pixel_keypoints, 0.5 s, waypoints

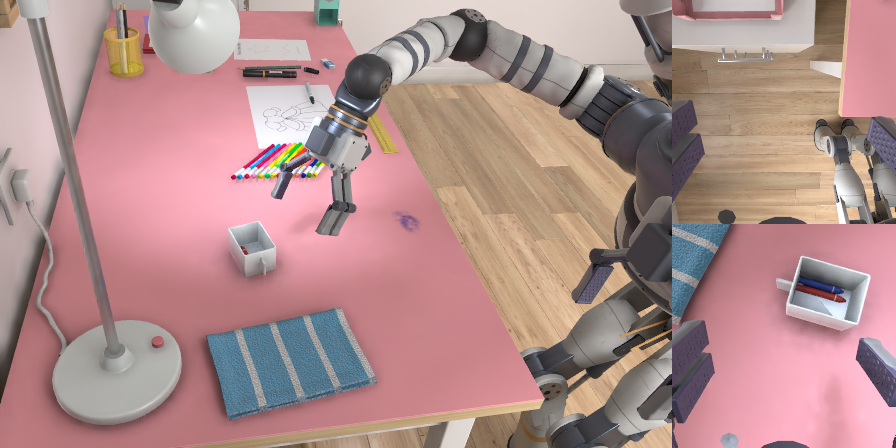R -54 -18 935, -44 87 23, -69 -49 53, 108. L 256 117 540, -24 78 57, -19 -62 76, 120. Camera 1413, 8 -78 -62

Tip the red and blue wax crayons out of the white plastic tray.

R498386512474511505438446520 L852541500740608500824789500
